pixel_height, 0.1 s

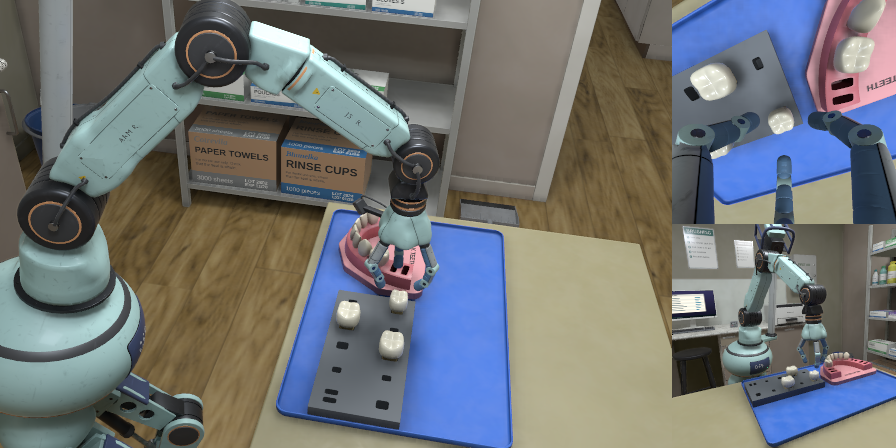R 152 801 947, 1 100 0, 89 -1 46, 59, tips 0 -38 146, 33 19 147, -33 19 147. Base. Camera 905, 3 59 81, 100 -5 0

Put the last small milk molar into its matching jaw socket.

R399282092499500500501t500499500i500500500m499500500 B500500500
